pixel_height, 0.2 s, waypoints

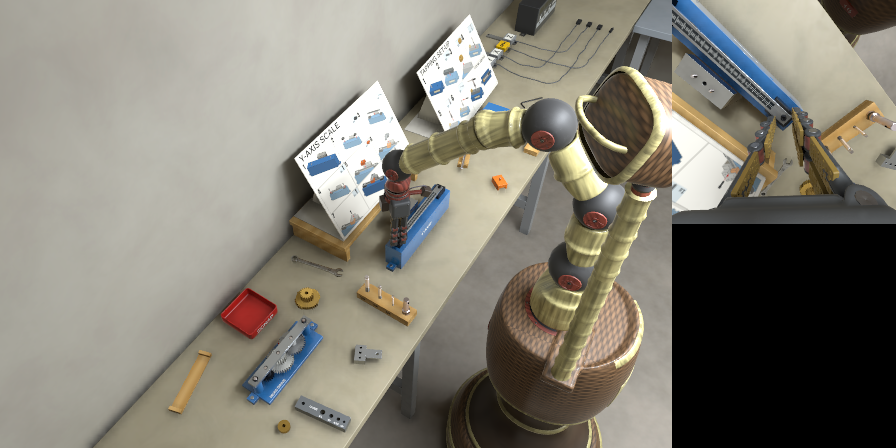R 87 1349 1140, -1 100 1, 20 1 -98, 26. Base. Camera 1472, -5 75 66, 100 7 0

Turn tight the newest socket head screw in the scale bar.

R396235122501437500500 B500500500
